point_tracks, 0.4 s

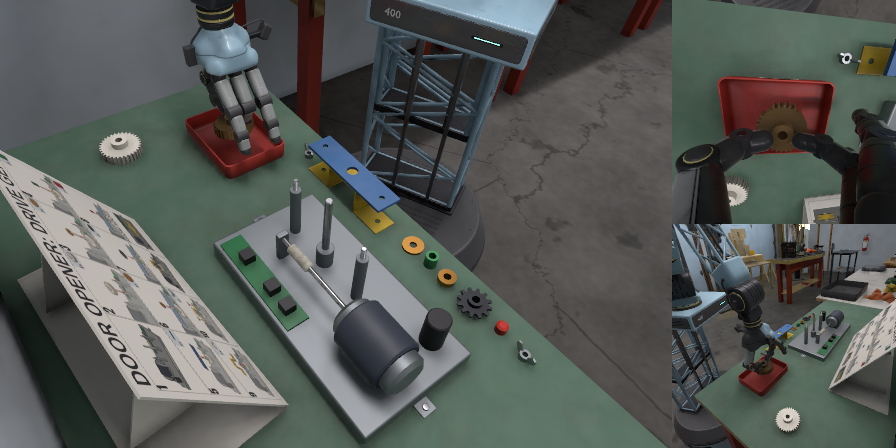R -195 -203 963, 0 72 69, 62 54 -57, 22, tips 0 -25 158, 30 97 176, 0 20 160, -30 95 176. Camera 676, 7 -66 -75
0: (221.2, 54.1, 0.880)
1: (225.5, 110.2, 0.975)
2: (236.7, 119.6, 0.951)
3: (0.000, -0.025, 0.158)
4: (0.030, 0.097, 0.176)
5: (0.000, 0.020, 0.160)
6: (-0.030, 0.095, 0.176)

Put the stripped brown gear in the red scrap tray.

0: (224.7, 71.0, 0.908)
1: (230.4, 125.6, 0.998)
2: (237.5, 131.8, 0.983)
3: (0.000, -0.017, 0.155)
5: (0.000, 0.009, 0.155)
